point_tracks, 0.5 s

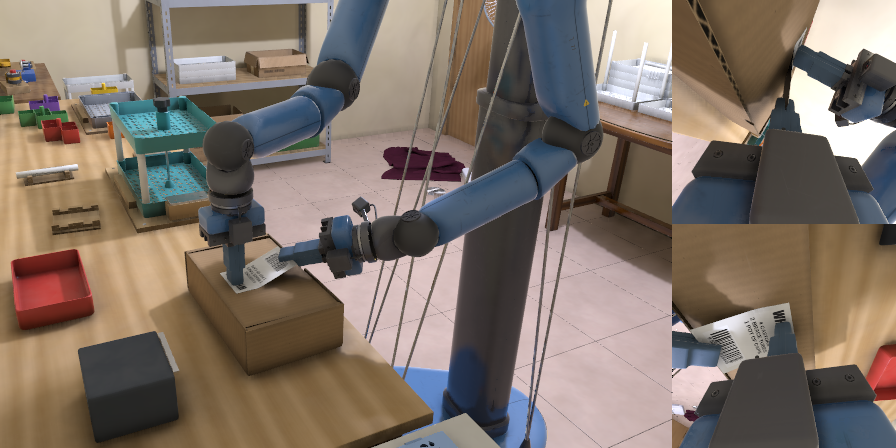R -167 85 1058, -2 91 42, -87 19 -46, 0. L -83 56 1094, -96 18 23, -28 -79 -55, 0. Base. Camera 617, 2 -91 -42
0: (230.6, 207.6, 1.008)
1: (239.6, 272.8, 1.063)
2: (228.3, 275.5, 1.053)
10: (353.9, 243.5, 1.066)
11: (284.5, 251.0, 1.088)
12: (288.3, 260.0, 1.100)
base: (0.000, 0.000, 0.000)

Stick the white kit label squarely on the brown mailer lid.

0: (230.7, 210.4, 1.011)
1: (239.9, 275.2, 1.066)
2: (228.4, 278.0, 1.056)
10: (354.5, 243.4, 1.067)
11: (284.0, 248.3, 1.086)
12: (290.1, 262.7, 1.104)
